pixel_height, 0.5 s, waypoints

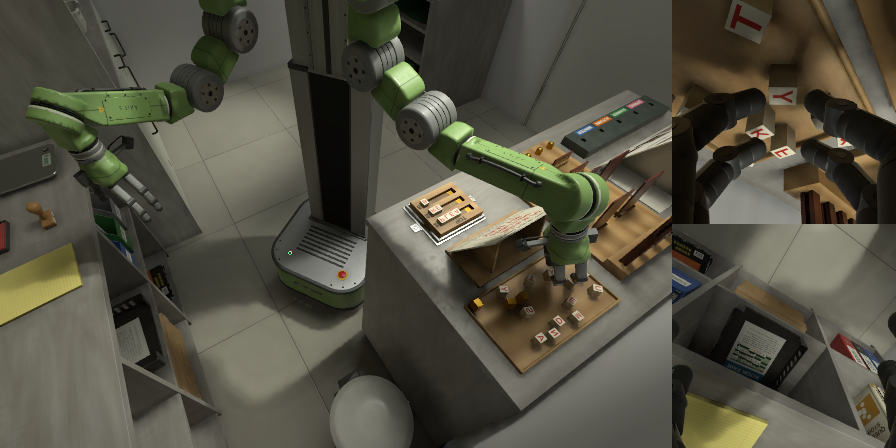R -521 617 540, 0 100 0, 89 0 -45, 126, tips 18 -74 147, 18 74 147, -18 74 147, -18 -74 147. L 473 688 377, 36 93 -3, 8 0 100, 23, tips 18 20 147, 18 -20 147, -18 -20 146, -18 20 147. Base. Camera 736, -3 80 60, 100 4 0

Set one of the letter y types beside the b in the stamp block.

R128201120500500500500 L560269042500500500489t500494500i500505500m500505500r500495500 B500500500
